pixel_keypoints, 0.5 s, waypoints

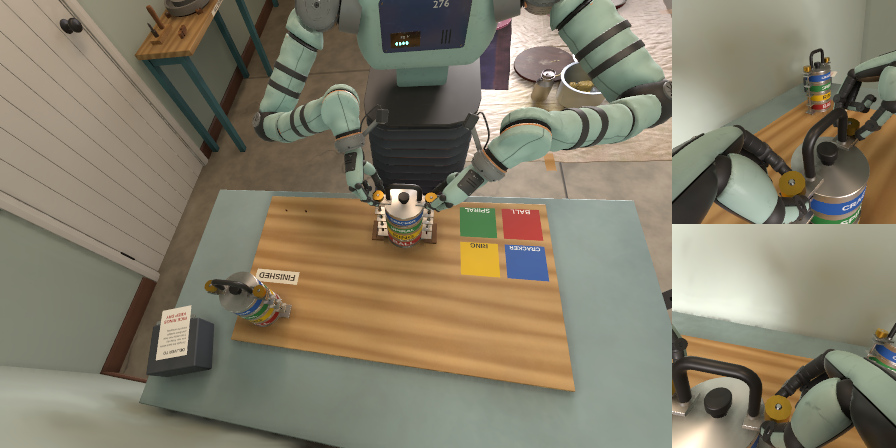R 93 -62 707, 66 55 51, -42 84 -36, 11, tips 12 23 103, 14 57 105, 6 36 58. L 203 -54 678, -30 15 94, 54 -79 30, 12, tips 14 -23 104, 13 -58 105, 5 -37 58. Base. Camera 775, -19 -47 -86

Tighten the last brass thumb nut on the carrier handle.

R507444445535449500545466490t501501501i499500500m500500504 L630392553589449507598469493t499498501i499497500m500500504 B500500500
